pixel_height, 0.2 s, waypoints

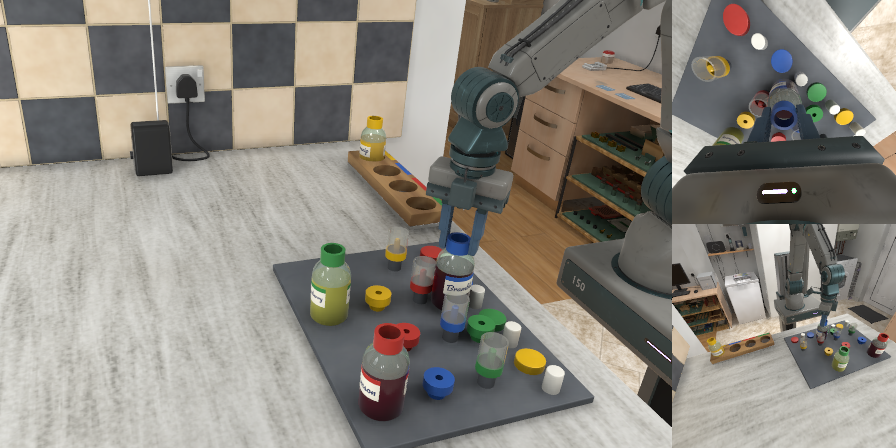R 213 473 844, 0 100 1, 90 1 -43, 35. Camera 603, 3 47 88, 100 -6 0

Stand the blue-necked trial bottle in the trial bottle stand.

R463216172500500500490
